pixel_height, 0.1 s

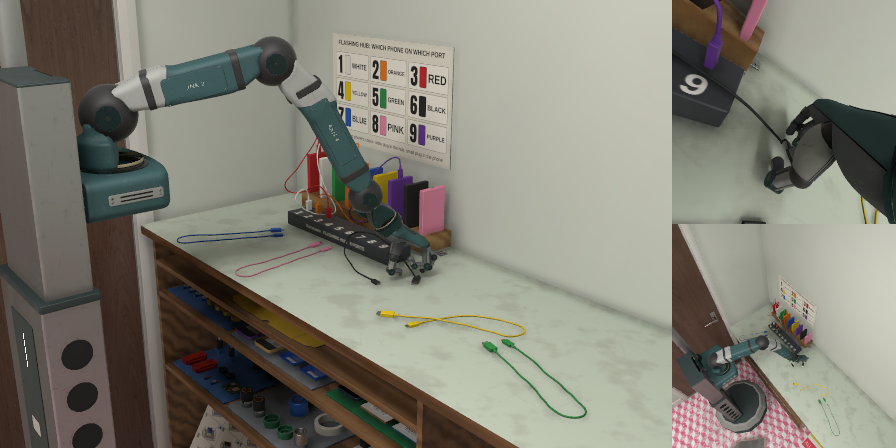R 165 725 1787, 0 100 0, 97 0 23, 26, tips 16 19 107, 16 75 107, 6 43 74. Base. Camera 732, 0 32 95, 100 1 0

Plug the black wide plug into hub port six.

R411270021502503500501t500501500i500500500m500500501 B500500500
